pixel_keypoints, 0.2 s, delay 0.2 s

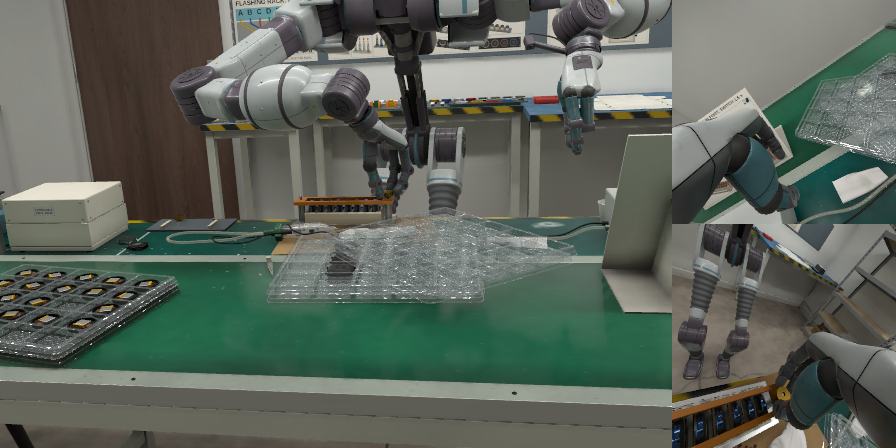R 115 -81 1561, 6 96 27, 81 -20 55, 19, tips 21 38 153, 34 78 154, 9 78 154. L 453 -158 1318, 6 96 26, 18 -27 95, 30, tips 22 -23 153, 22 -93 155, 9 -54 92. Base. Camera 441, -6 -96 -27

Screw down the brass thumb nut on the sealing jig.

R547366500542446506556444495t500503500i500498500m500497499 L738280500733371502737378498t500500500i500500500m500500500 B500500500
